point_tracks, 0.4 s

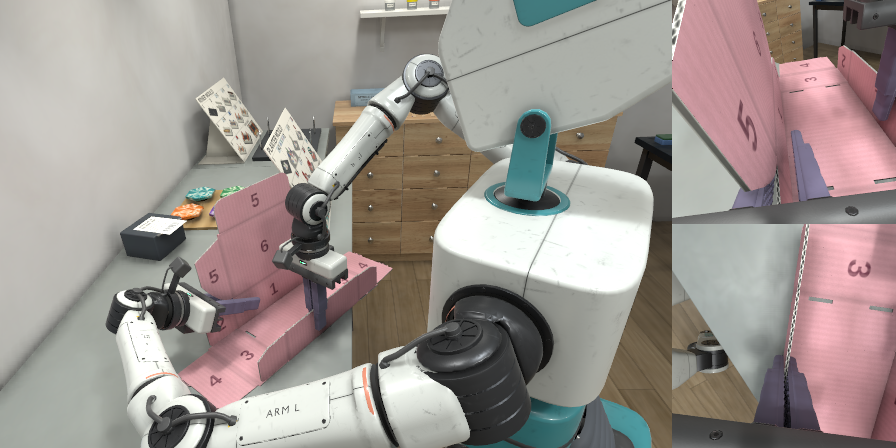R -36 193 878, 5 88 48, -77 -27 57, 2. L -182 160 923, 58 6 81, 77 28 -57, 19. Base. Camera 625, -4 -88 -48
0: (312.6, 270.1, 0.821)
1: (321.2, 322.3, 0.871)
2: (312.7, 317.8, 0.884)
10: (200.1, 304.8, 0.825)
11: (254.0, 303.3, 0.911)
12: (241.7, 296.2, 0.934)
base: (0.000, 0.000, 0.000)

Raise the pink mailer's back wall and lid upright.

0: (312.6, 270.1, 0.821)
1: (320.7, 322.0, 0.872)
2: (313.0, 318.0, 0.884)
10: (200.1, 304.9, 0.825)
11: (250.9, 301.6, 0.917)
12: (244.5, 297.9, 0.929)
